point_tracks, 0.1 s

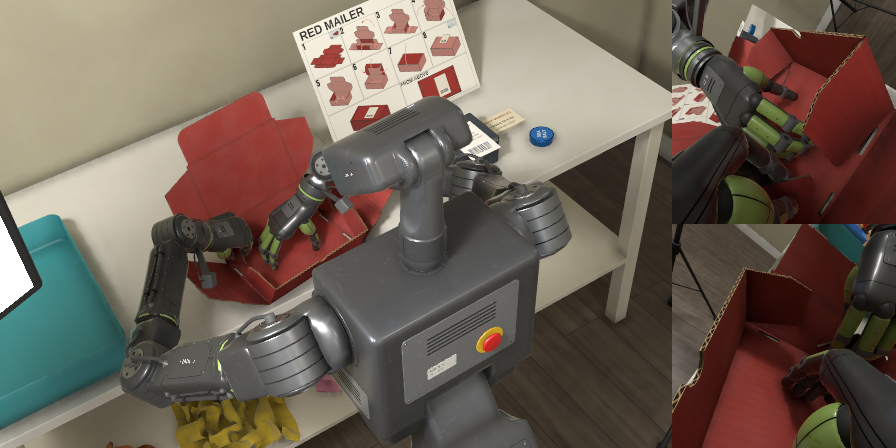R -86 64 1923, 7 72 69, -90 35 -27, 82, tips 13 -3 125, 20 94 125, 4 94 125, -12 95 122, -28 96 107. L -204 62 1889, -4 39 92, -88 43 -22, 0, tips 12 -41 124, 21 -55 126, 3 -51 125, -13 -48 122, -28 -49 110. Base. Camera 1391, -9 -71 -69
0: (287.2, 211.9, 1.840)
1: (315.6, 245.1, 1.937)
2: (271.0, 262.9, 1.909)
3: (0.013, -0.003, 0.125)
4: (0.020, 0.094, 0.125)
5: (0.004, 0.094, 0.125)
6: (-0.012, 0.095, 0.122)
7: (-0.028, 0.096, 0.107)
10: (231.0, 231.1, 1.779)
11: (230.6, 255.7, 1.887)
12: (239.5, 251.4, 1.891)
13: (0.012, -0.041, 0.124)
14: (0.021, -0.055, 0.126)
15: (0.003, -0.051, 0.125)
16: (-0.013, -0.048, 0.122)
17: (-0.028, -0.049, 0.110)
base: (0.000, 0.000, 0.000)

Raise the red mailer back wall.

0: (288.4, 216.3, 1.852)
1: (315.3, 249.7, 1.945)
2: (277.4, 265.5, 1.924)
3: (0.011, 0.003, 0.125)
4: (0.021, 0.095, 0.125)
5: (0.001, 0.093, 0.127)
10: (238.0, 240.1, 1.787)
11: (237.8, 265.3, 1.894)
12: (246.5, 260.9, 1.899)
13: (0.018, -0.081, 0.100)
14: (0.018, -0.027, 0.111)
15: (0.004, -0.044, 0.122)
16: (-0.012, -0.042, 0.119)
17: (-0.028, -0.048, 0.110)
